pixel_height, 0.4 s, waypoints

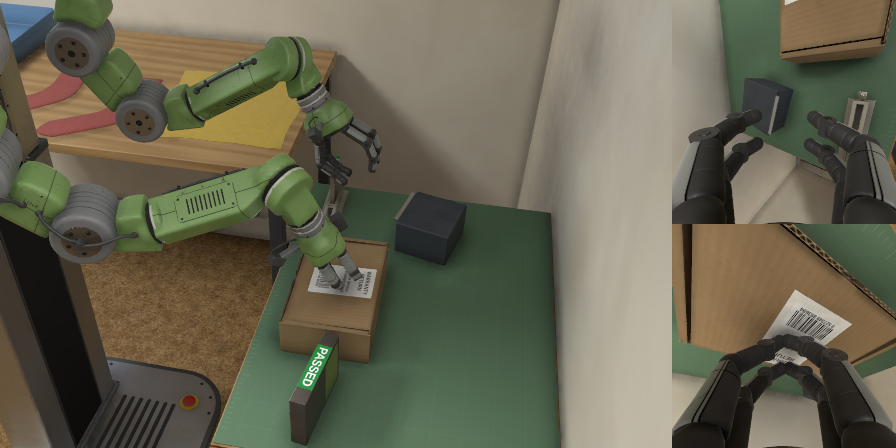R 24 883 955, 40 90 16, -37 0 93, 0, tips 18 -5 146, 18 5 146, -18 6 146, -18 -4 146. L 52 809 1185, 54 82 -20, -81 57 16, 50, tips 18 33 147, 18 -33 147, -18 -33 147, -18 33 146. Base. Camera 978, 1 63 78, 100 -1 0

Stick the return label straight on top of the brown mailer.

R325267100500500501500t500522486i500469480m500470481r500530480 L358168168500500500501t500500500i500500500m500501500r500500500
